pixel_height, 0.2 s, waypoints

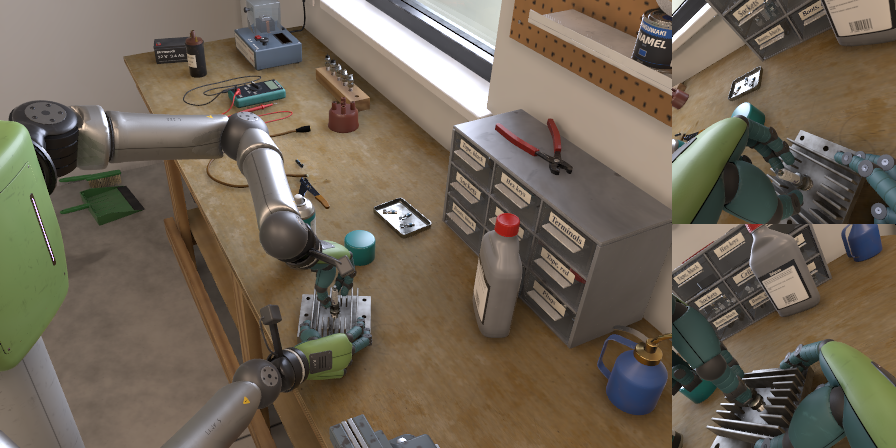R -11 852 827, 4 40 91, 100 -1 -4, 79, tips 16 2 125, 24 96 126, 7 96 125, -10 43 56, -22 42 51. L -9 815 869, 0 100 0, -59 0 -81, 27, tips 15 -26 124, 23 -68 125, 6 -68 125, -10 -40 66, -21 -39 60. Camera 887, 0 60 80, 100 1 0

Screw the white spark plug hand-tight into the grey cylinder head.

R332326034500500500485t501511501i500495500m500495500r501499500l500500500 L333293072500441501501t500501500i500501500m500501500r500501499l500500500
